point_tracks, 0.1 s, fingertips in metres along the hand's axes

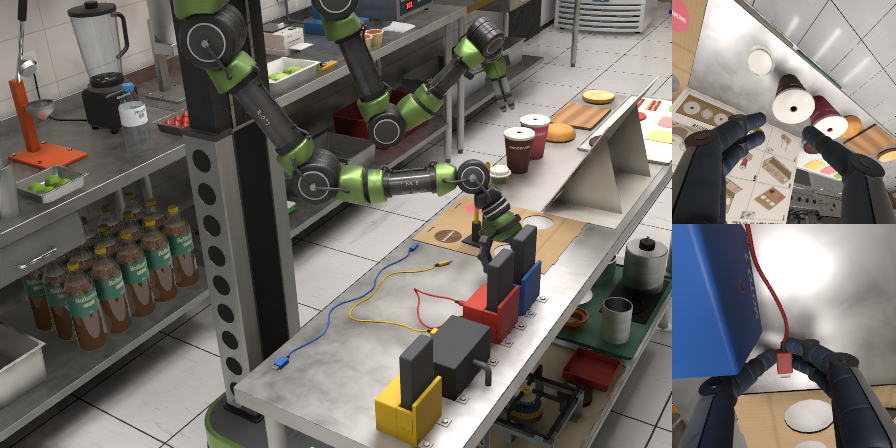R 372 109 1773, 7 88 46, -82 -21 53, 10, tips 0 -15 145, 12 9 146, -12 14 146. L 468 -338 2163, 37 79 48, 6 -54 84, 40, tips 0 29 145, 12 -28 146, -12 -28 147. Base. Camera 965, -7 -88 -47
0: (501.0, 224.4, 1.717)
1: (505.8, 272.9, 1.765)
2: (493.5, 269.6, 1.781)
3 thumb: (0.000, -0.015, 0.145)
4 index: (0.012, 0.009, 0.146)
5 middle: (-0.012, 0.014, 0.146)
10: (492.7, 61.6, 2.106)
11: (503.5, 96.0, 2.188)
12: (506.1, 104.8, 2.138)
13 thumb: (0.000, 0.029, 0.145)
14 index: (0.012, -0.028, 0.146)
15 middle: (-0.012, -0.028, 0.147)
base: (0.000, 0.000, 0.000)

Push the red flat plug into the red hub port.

0: (499.5, 215.8, 1.711)
1: (502.8, 264.2, 1.760)
2: (494.6, 262.1, 1.771)
3 thumb: (0.000, -0.003, 0.140)
4 index: (0.012, -0.001, 0.142)
5 middle: (-0.012, 0.004, 0.143)
10: (492.8, 61.6, 2.106)
11: (503.5, 96.0, 2.188)
12: (506.1, 104.9, 2.138)
14 index: (0.012, -0.027, 0.146)
